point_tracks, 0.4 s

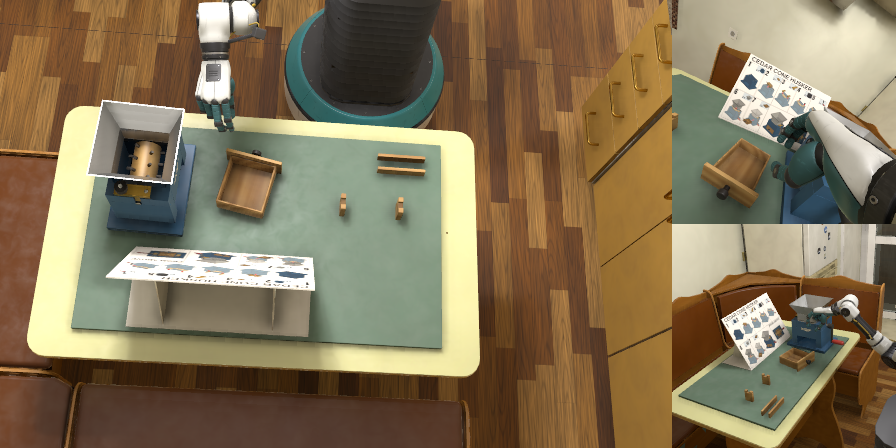R -242 -236 1777, 10 69 72, -9 73 -68, 29, tips 16 25 124, 23 71 125, 6 69 125, -10 40 66, -22 39 59. Base. Camera 1817, 8 -34 -94
0: (217.2, 75.4, 1.691)
1: (230.3, 112.1, 1.794)
2: (226.3, 125.9, 1.760)
3: (0.016, 0.025, 0.124)
4: (0.023, 0.071, 0.125)
5: (0.006, 0.069, 0.125)
6: (-0.010, 0.040, 0.066)
7: (-0.022, 0.039, 0.059)
base: (0.000, 0.000, 0.000)

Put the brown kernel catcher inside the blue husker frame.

0: (219.7, 100.4, 1.767)
1: (238.5, 128.2, 1.875)
2: (231.1, 144.5, 1.847)
3: (0.015, 0.023, 0.125)
4: (0.024, 0.070, 0.125)
5: (0.006, 0.070, 0.126)
7: (-0.021, 0.039, 0.060)
